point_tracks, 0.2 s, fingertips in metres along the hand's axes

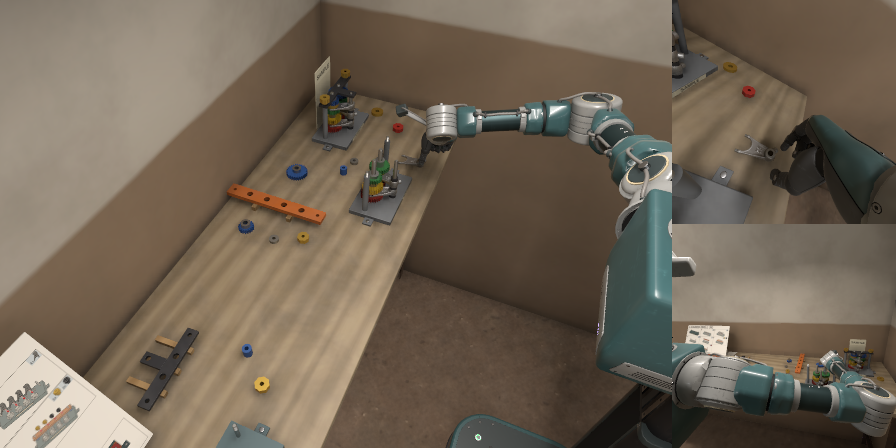R 244 -189 1344, -16 60 78, 45 -66 60, 18, tips 15 23 124, 15 70 125, 6 44 75, -10 40 66, -21 39 59. Base. Camera 924, 0 -67 -74
0: (438.4, 120.5, 1.251)
1: (421.8, 158.1, 1.333)
2: (426.5, 150.0, 1.356)
3 thumb: (0.015, 0.023, 0.124)
4 index: (0.015, 0.070, 0.125)
5 middle: (0.006, 0.044, 0.075)
6 ring: (-0.010, 0.040, 0.066)
7 little: (-0.021, 0.039, 0.059)
base: (0.000, 0.000, 0.000)

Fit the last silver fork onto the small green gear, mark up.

0: (433.9, 123.0, 1.275)
1: (417.8, 159.8, 1.357)
2: (422.5, 151.8, 1.381)
3 thumb: (0.015, 0.024, 0.125)
